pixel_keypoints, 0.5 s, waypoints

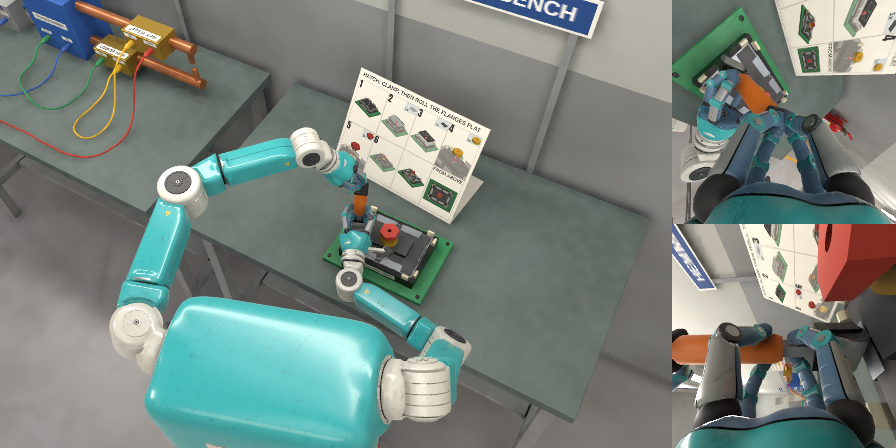R 63 -31 1702, 14 -86 50, -72 26 65, 27, tips 0 -26 122, 14 0 122, 0 14 122, -27 0 121. L 60 -106 1591, 58 30 76, 18 -95 24, 0, tips 0 5 124, 5 0 122, 0 -5 122, -5 0 124. Base. Camera 1522, -4 -57 -82

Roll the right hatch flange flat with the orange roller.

R518544510528485515520490509t500522489i470502478m500470479r529502485 L497414511524436511523448511t500474480i468500473m500530474r535500469 B500500500
